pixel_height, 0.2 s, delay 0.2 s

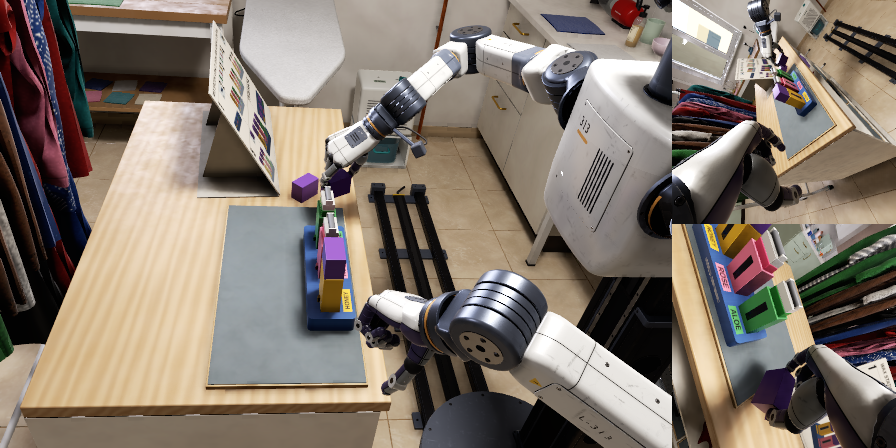R 62 691 1020, -21 93 29, -81 0 -58, 34, tips 15 13 124, 15 80 125, 6 44 63, -10 42 56, -22 41 51. L 107 569 441, -35 93 -8, 22 0 -97, 36, tips 15 -12 124, 15 -82 125, 7 -43 74, -10 -40 66, -21 -39 60. Base. Camera 796, 5 62 78, 100 -9 0

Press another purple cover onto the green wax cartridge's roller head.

R337152192499470499485t502523496i502478496m500500500r499500500l501499500 L380360227500500500499t500500500i500500500m500500500r500500500l500500499 B500500500
